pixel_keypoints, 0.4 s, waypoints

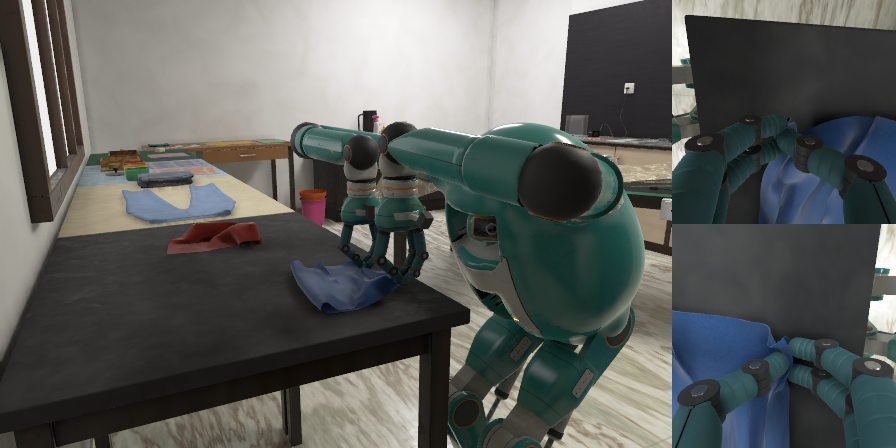R 56 82 1077, 2 97 24, 92 -12 39, 0, tips 0 -5 140, 12 12 144, -12 9 144. L 112 93 891, 2 97 23, -91 12 -40, 0, tips 0 3 140, 12 -6 144, -12 -6 144. Base. Camera 1188, -2 -97 -24

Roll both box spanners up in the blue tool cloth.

R522476499519558499527556499t500519488i500478490m500480491 L562478500t500480487i500518490m500519490
